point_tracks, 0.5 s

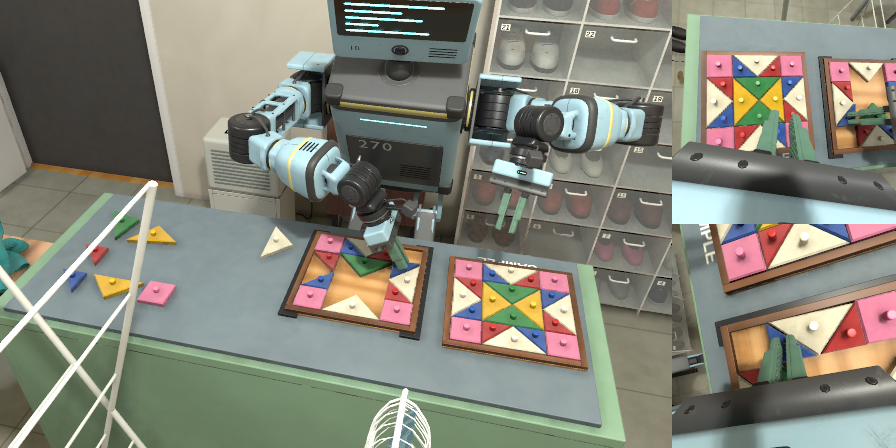R 143 81 1244, 46 78 43, -26 58 -78, 8. L 338 3 1139, -27 96 10, -89 -29 36, 15. Base. Camera 858, 1 -80 -60
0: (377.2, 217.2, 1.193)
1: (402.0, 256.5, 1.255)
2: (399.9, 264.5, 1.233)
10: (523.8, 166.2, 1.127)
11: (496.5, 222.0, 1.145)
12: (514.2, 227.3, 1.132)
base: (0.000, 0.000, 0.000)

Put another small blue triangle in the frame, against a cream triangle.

0: (377.1, 217.5, 1.194)
1: (402.5, 254.7, 1.262)
2: (399.2, 267.1, 1.228)
10: (523.7, 166.3, 1.127)
11: (496.4, 222.1, 1.145)
12: (514.1, 227.3, 1.132)
